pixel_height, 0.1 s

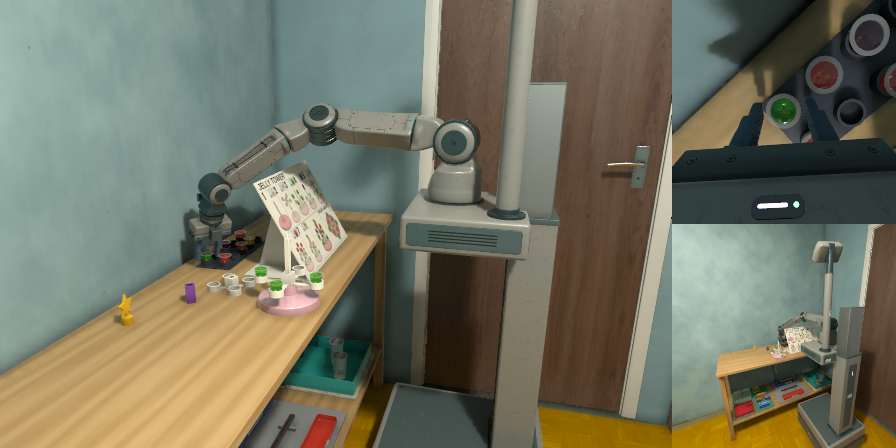R -382 488 1420, -23 93 29, 79 0 62, 49. Base. Camera 525, 0 27 96, 100 0 0

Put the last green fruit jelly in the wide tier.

R206253037501500501497 B500500500
